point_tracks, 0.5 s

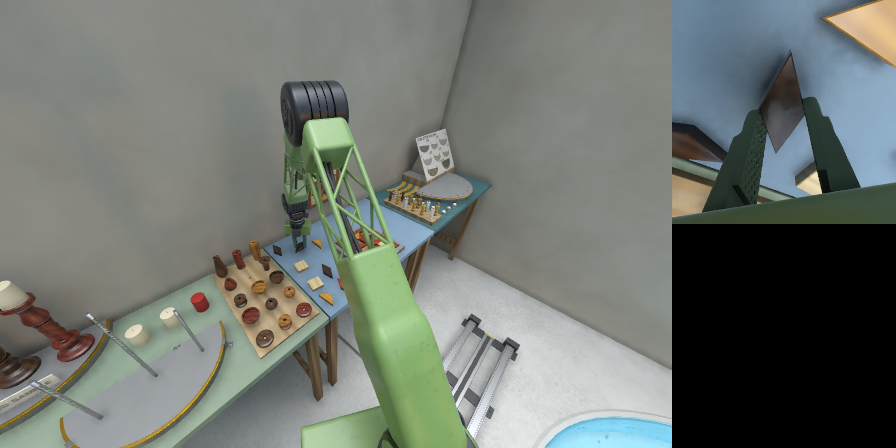R -166 106 1049, 1 81 59, 100 3 -5, 33. Base. Head -12 36. Camera 721, 0 -81 -58
0: (296.9, 224.9, 0.979)
1: (294.0, 245.4, 1.051)
2: (305.3, 245.8, 1.048)
base: (0.000, 0.000, 0.000)
head: (-0.212, 0.621)

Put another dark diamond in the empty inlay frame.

0: (308.5, 219.2, 0.955)
1: (305.8, 240.6, 1.026)
2: (315.3, 240.9, 1.024)
head: (-0.210, 0.622)
